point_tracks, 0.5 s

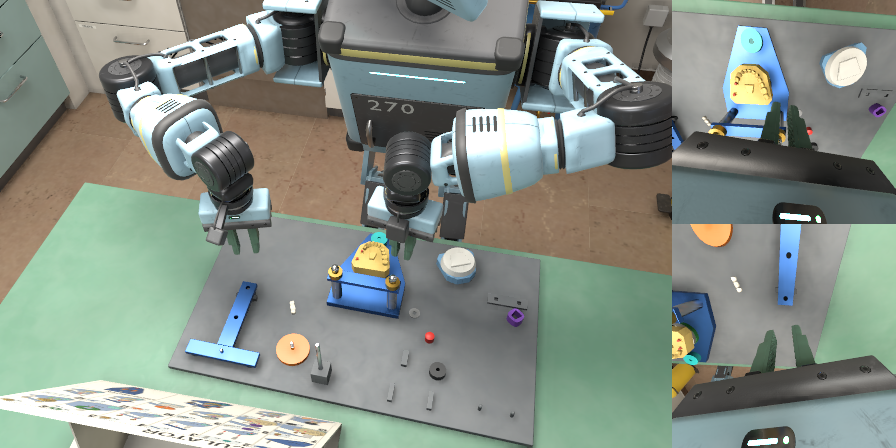R -159 38 1054, 5 63 77, -100 7 0, 23. L 114 45 1032, 4 64 77, 92 28 -28, 12. Base. Camera 1843, -5 -64 -77
0: (232.7, 199.5, 0.961)
1: (257.1, 243.8, 1.054)
2: (232.8, 245.6, 1.054)
10: (404.3, 202.9, 0.940)
11: (410.0, 251.7, 1.028)
12: (392.4, 246.4, 1.037)
base: (0.000, 0.000, 0.000)

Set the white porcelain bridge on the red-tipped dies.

0: (276.7, 248.7, 0.964)
1: (297.2, 287.7, 1.058)
2: (273.1, 291.5, 1.056)
10: (486.6, 197.9, 0.895)
11: (485.4, 249.3, 0.983)
12: (466.4, 243.7, 0.992)
